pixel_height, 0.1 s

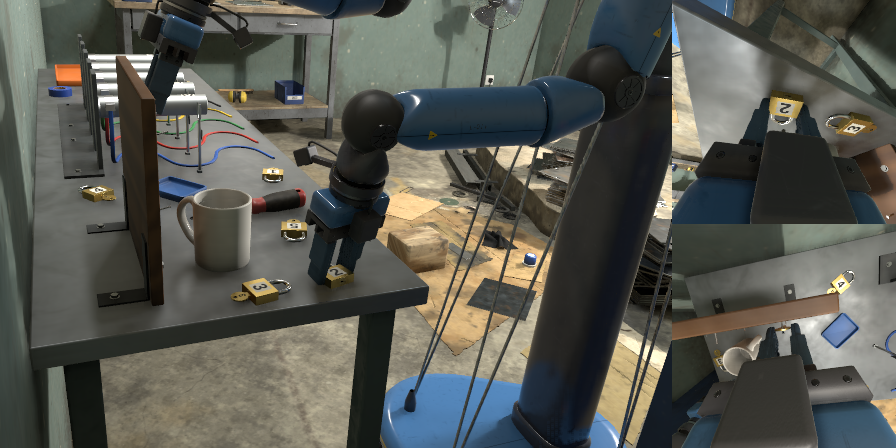R -248 208 886, -33 93 -14, -40 -1 92, 21. L 22 392 761, -15 97 19, -78 0 -63, 39. Camera 408, 3 39 92, 100 -7 0

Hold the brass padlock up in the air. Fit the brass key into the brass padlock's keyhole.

R154099201500500500479 L331267016500500500490
